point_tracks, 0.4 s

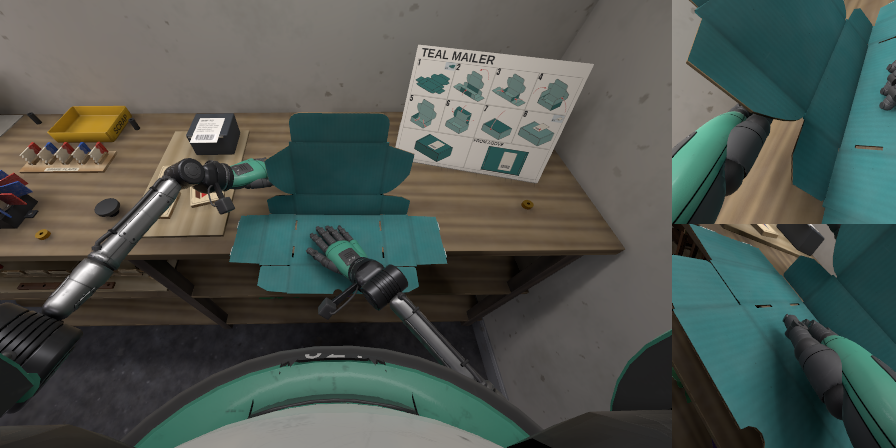R -3 110 663, -11 41 90, -50 -81 31, 29, tips 55 104 74, 27 142 98, 4 153 102, -18 143 99, -40 124 84. L -165 -75 692, 20 41 89, -73 67 -15, 29, tips 53 -105 74, 27 -144 96, 4 -153 102, -17 -145 98, -39 -120 89. Base. Head -1 55. Camera 1439, 0 -57 -82
0: (339.7, 252.2, 0.554)
1: (338.6, 276.0, 0.655)
2: (328.8, 259.1, 0.670)
3: (0.055, 0.104, 0.074)
4: (0.027, 0.142, 0.098)
5: (0.004, 0.153, 0.102)
6: (-0.018, 0.143, 0.099)
7: (-0.040, 0.124, 0.084)
10: (248.9, 166.4, 0.585)
11: (264.0, 200.4, 0.689)
12: (278.5, 188.1, 0.696)
13: (0.053, -0.105, 0.074)
14: (0.027, -0.144, 0.096)
15: (0.004, -0.153, 0.102)
16: (-0.017, -0.145, 0.098)
17: (-0.039, -0.120, 0.089)
base: (0.000, 0.000, 0.000)
head: (-0.020, 0.955)

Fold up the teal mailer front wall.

0: (339.8, 253.4, 0.561)
1: (338.1, 276.1, 0.662)
2: (331.3, 264.6, 0.673)
4: (0.027, 0.143, 0.097)
5: (0.005, 0.144, 0.112)
6: (-0.018, 0.139, 0.103)
7: (-0.040, 0.125, 0.083)
10: (243.6, 197.8, 0.546)
11: (260.6, 229.0, 0.649)
12: (276.3, 215.4, 0.656)
13: (0.057, -0.104, 0.073)
17: (-0.039, -0.122, 0.086)
